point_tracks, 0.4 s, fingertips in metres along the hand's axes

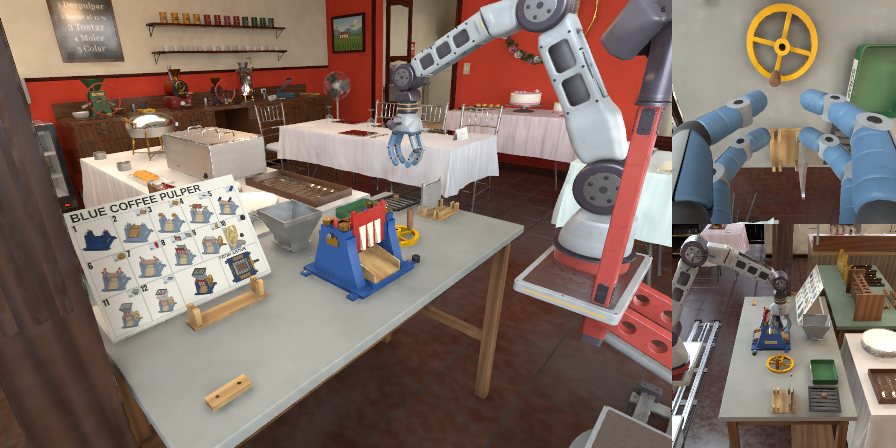R 221 -200 1249, 3 92 38, -72 -25 65, 26, tips 19 -21 147, 18 21 147, -18 21 146, -18 -21 146. Base. Camera 550, -3 -92 -38
0: (406.0, 121.5, 1.202)
1: (410.6, 161.1, 1.233)
2: (398.5, 159.0, 1.264)
3 thumb: (0.019, -0.021, 0.147)
4 index: (0.018, 0.021, 0.147)
5 middle: (-0.018, 0.021, 0.146)
6 ring: (-0.018, -0.021, 0.146)
base: (0.000, 0.000, 0.000)

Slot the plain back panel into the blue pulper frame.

0: (416.1, 129.0, 1.308)
1: (420.2, 165.3, 1.339)
2: (408.8, 163.3, 1.369)
3 thumb: (0.019, -0.021, 0.146)
4 index: (0.018, 0.021, 0.146)
6 ring: (-0.018, -0.020, 0.146)
